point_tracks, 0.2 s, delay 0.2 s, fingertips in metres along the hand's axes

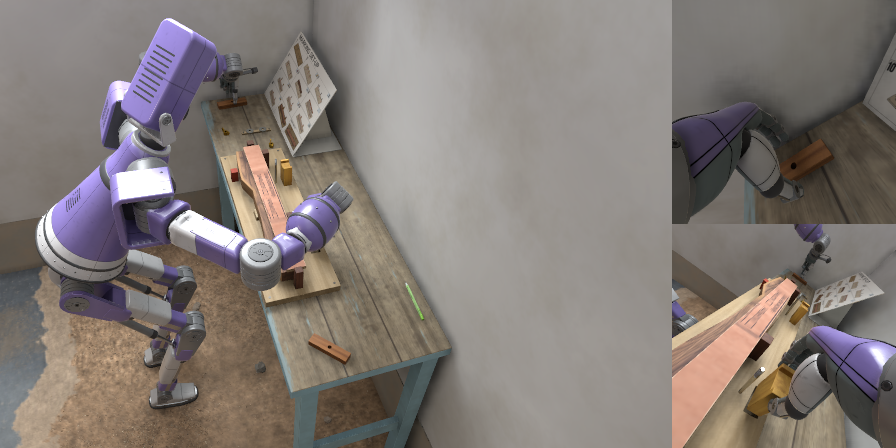R -63 0 1673, -7 70 71, -33 -69 64, 42, tips 15 18 124, 23 76 126, 6 76 125, -10 43 56. L -411 -507 2241, -7 69 72, 39 68 -62, 62, tips 15 -8 124, 24 -85 126, 6 -85 125, -10 -40 66. Base. Camera 2107, 7 -69 -72
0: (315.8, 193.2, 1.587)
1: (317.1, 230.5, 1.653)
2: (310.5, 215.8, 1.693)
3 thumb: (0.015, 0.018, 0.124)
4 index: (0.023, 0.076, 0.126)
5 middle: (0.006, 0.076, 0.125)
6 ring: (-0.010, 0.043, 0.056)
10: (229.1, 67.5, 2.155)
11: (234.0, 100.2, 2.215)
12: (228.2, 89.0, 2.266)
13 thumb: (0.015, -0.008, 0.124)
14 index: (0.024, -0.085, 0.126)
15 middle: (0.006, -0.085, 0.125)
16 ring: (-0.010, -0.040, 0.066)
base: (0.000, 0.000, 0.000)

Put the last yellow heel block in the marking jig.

0: (315.7, 195.6, 1.594)
1: (316.1, 231.0, 1.664)
2: (310.9, 219.8, 1.695)
3 thumb: (0.017, 0.041, 0.119)
4 index: (0.022, 0.063, 0.123)
5 middle: (0.006, 0.065, 0.123)
10: (229.0, 67.2, 2.155)
11: (233.9, 100.0, 2.215)
12: (228.1, 88.8, 2.266)
15 middle: (0.006, -0.087, 0.125)
16 ring: (-0.010, -0.040, 0.065)
